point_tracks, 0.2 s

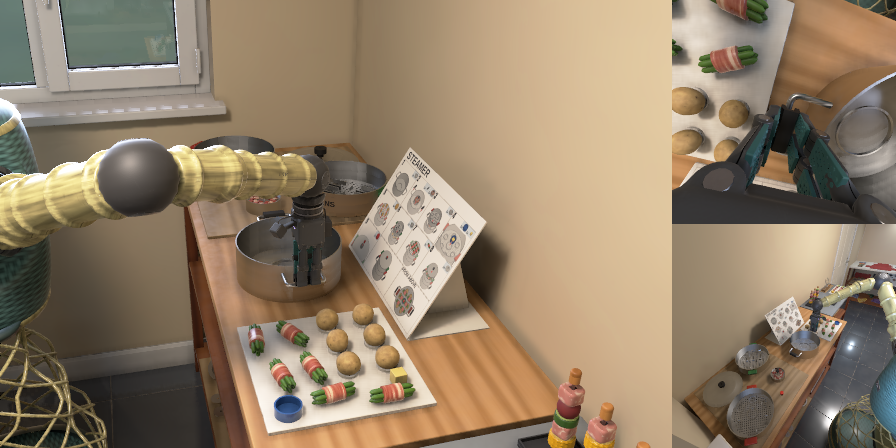R -63 108 1609, -3 89 46, -28 -44 85, 21. Base. Camera 927, 3 -89 -45
0: (306.7, 223.6, 1.555)
1: (308.4, 277.9, 1.592)
2: (303.7, 268.3, 1.627)
base: (0.000, 0.000, 0.000)

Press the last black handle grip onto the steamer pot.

0: (306.7, 227.9, 1.559)
1: (307.8, 280.4, 1.601)
2: (304.4, 273.6, 1.626)
